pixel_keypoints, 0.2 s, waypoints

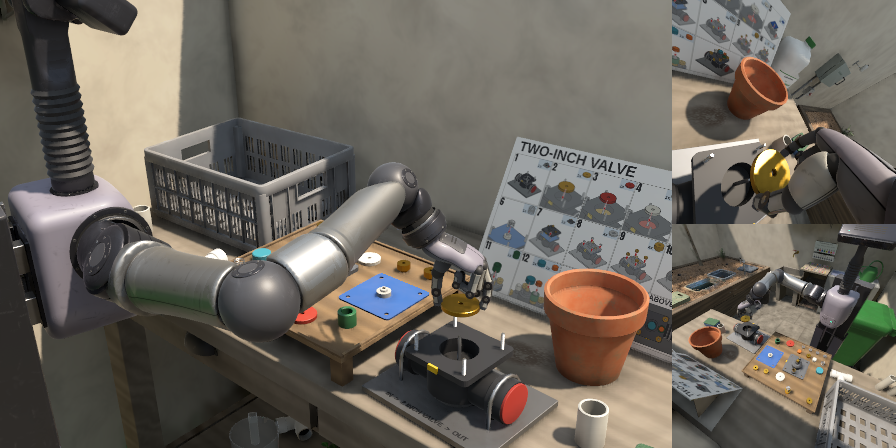R 183 111 1147, 5 91 42, 96 7 -26, 36, tips 13 4 105, 13 68 106, 5 38 53, -8 36 47. Base. Camera 768, -4 -91 -42

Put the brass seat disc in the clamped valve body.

R625519508611627506638632510t501512500i501489499m500500500r500500500 B500500500
